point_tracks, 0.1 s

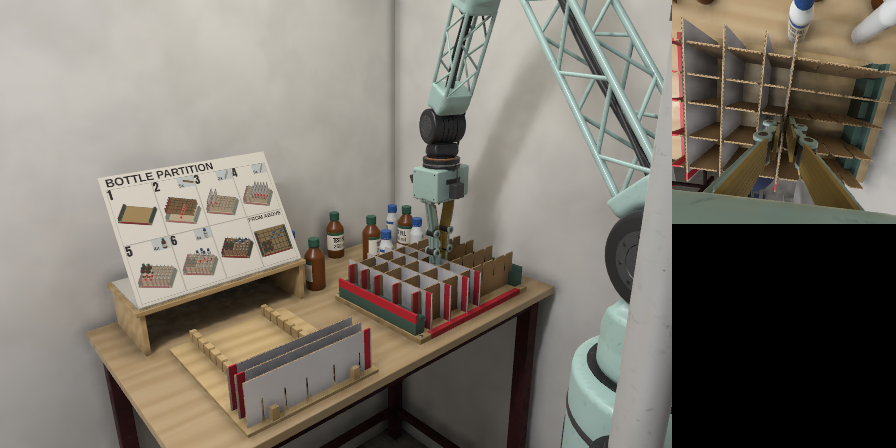R 265 86 1358, 3 95 31, 78 -22 58, 12. Camera 620, -4 -95 -31
0: (438.8, 212.0, 1.321)
1: (433.4, 258.0, 1.349)
2: (441.7, 254.9, 1.367)

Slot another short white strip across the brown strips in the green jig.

0: (438.8, 209.8, 1.319)
1: (433.5, 256.0, 1.347)
2: (441.7, 252.9, 1.366)
